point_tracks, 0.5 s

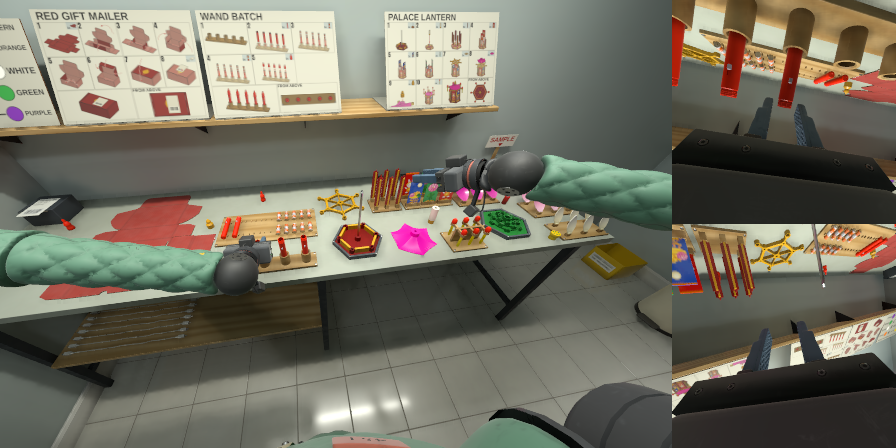R 238 -132 616, -57 -15 81, -78 42 -47, 36. L -239 53 675, -14 -26 96, -99 9 -12, 32. Base. Camera 614, 0 -75 -67
0: (467.2, 173.9, 0.519)
1: (427.5, 171.7, 0.629)
2: (415.2, 178.2, 0.603)
10: (246.0, 256.5, 0.560)
11: (246.7, 241.4, 0.672)
12: (264.3, 239.6, 0.678)
base: (0.000, 0.000, 0.000)

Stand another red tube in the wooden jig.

0: (467.2, 173.9, 0.519)
1: (427.5, 171.8, 0.629)
2: (415.2, 178.2, 0.603)
10: (231.2, 215.0, 0.603)
11: (236.3, 226.2, 0.716)
12: (252.9, 224.7, 0.722)
